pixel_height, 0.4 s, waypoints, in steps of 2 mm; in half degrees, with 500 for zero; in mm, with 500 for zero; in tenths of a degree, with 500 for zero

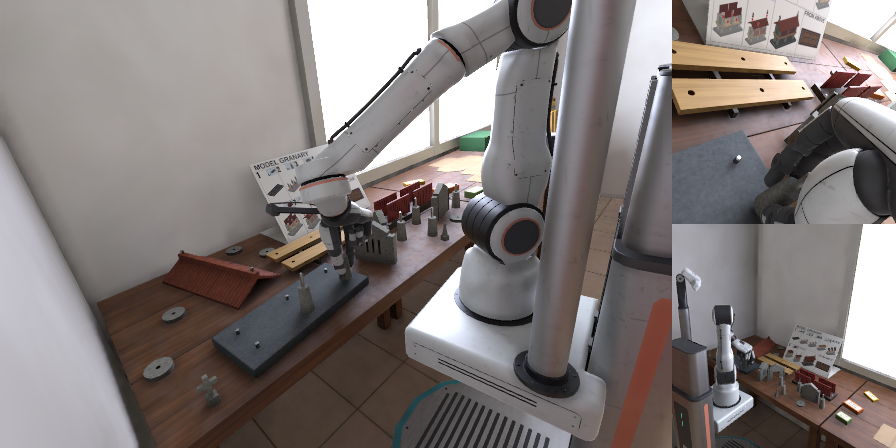R -33 387 688, 1 100 5, 19 -6 98, 17, tips 22 46 176, 35 83 178, 9 85 178, -14 61 79, -31 59 73. Base. Camera 1255, -5 38 92, 99 13 0

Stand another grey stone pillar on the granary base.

R343266430499499501486t503525491i497487495m499489495r500501499l501500501 B500500500
